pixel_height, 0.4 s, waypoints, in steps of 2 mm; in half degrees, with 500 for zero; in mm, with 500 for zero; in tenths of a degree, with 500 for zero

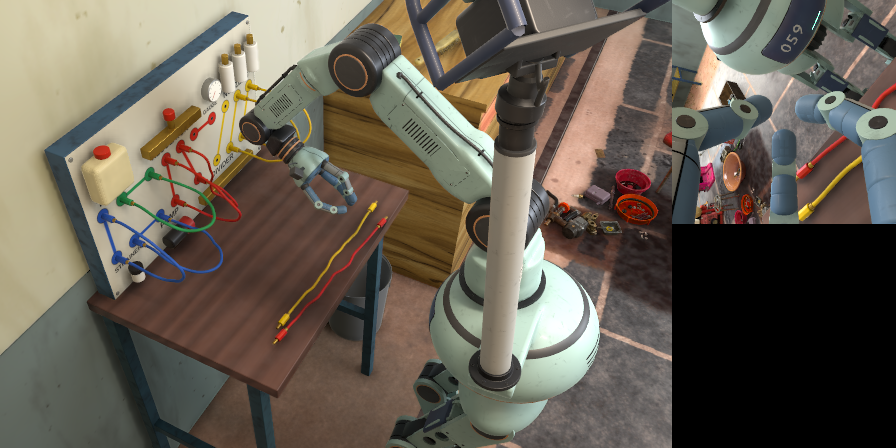R 29 957 1054, 74 48 -47, -43 88 22, 20, tips 0 -18 146, 15 9 146, -15 9 147. Base. Camera 1948, 0 70 72, 100 -1 0

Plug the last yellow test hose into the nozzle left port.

R354200487501444511499t500500500i500500500m500500500 B500500500
